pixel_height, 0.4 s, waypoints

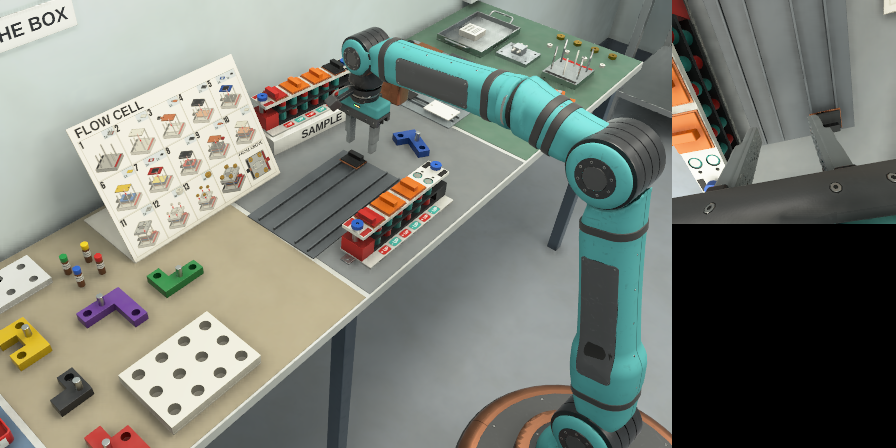R 86 896 1243, 0 100 -1, -75 1 66, 52. Camera 1030, 2 68 73, 100 -3 0

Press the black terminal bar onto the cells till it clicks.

R357131097501500500500
